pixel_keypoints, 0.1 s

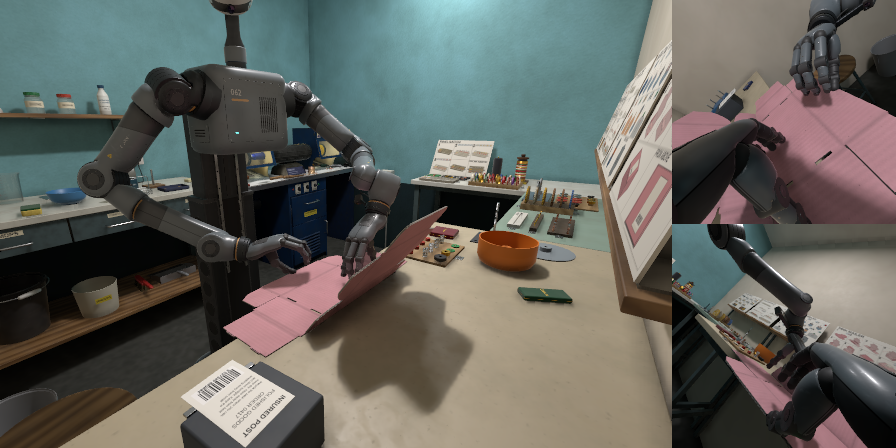R -100 107 862, 72 65 25, 69 -70 -18, 42, tips 17 18 123, 26 76 125, 6 76 124, -15 76 121. L 66 107 837, 7 97 25, 63 -23 74, 96, tips 17 13 122, 29 -106 123, 6 -107 125, -18 -106 121. Base. Camera 1204, -1 -96 -30

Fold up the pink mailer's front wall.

R430516494457570494472547494t500500500i500500500m500501500r500500500 L522493500t500500500i500500500m500500500r500500500 B500500500
